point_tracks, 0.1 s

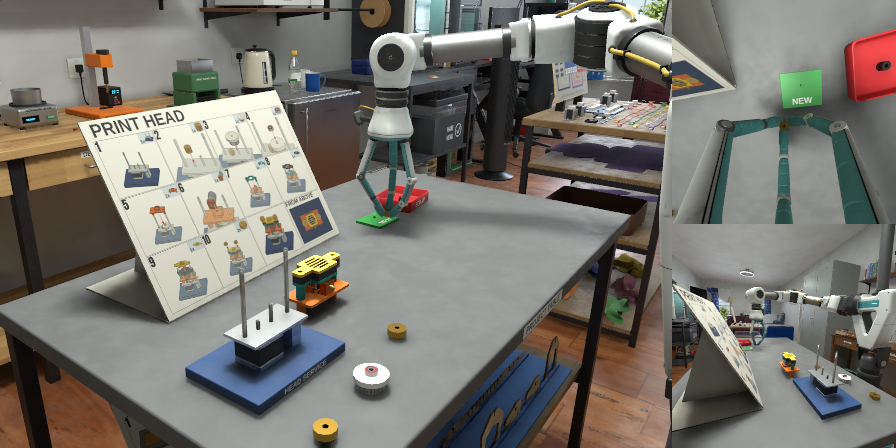R 101 -27 1150, -1 94 34, 96 -9 25, 9, tips 0 -11 199, 9 6 199, -9 5 199. Base. Camera 415, 0 -94 -34
0: (388.9, 148.8, 1.109)
1: (379.6, 209.8, 1.146)
2: (393.5, 208.6, 1.153)
3: (0.000, -0.011, 0.199)
4: (0.009, 0.006, 0.199)
5: (-0.009, 0.005, 0.199)
base: (0.000, 0.000, 0.000)

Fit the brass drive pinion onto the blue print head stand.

0: (383.2, 119.8, 1.051)
1: (375.8, 184.8, 1.090)
2: (386.2, 184.3, 1.094)
3: (0.000, -0.003, 0.197)
4: (-0.001, 0.000, 0.195)
5: (0.000, -0.001, 0.195)
